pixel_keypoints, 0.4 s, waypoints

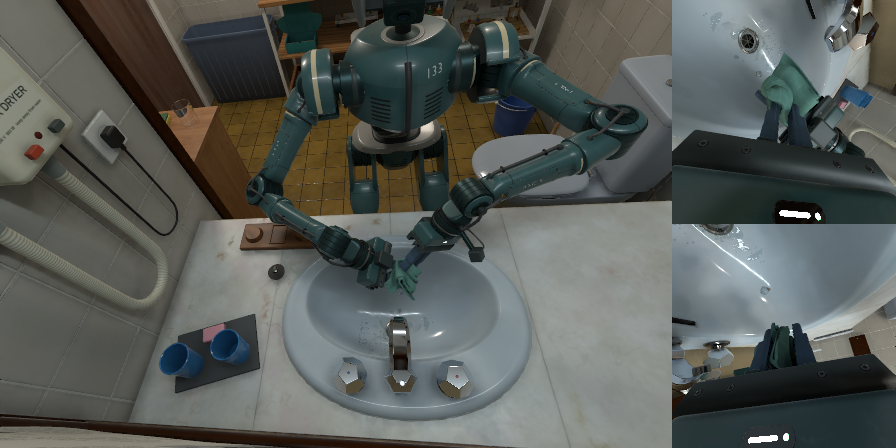R 170 134 766, 83 45 32, 26 -84 48, 24. L 168 94 727, -44 69 57, -79 1 -62, 13. Base. Camera 787, -15 -56 -81

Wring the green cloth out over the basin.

R529550496567587504569569496 L604507501568556514577564489 B500500500
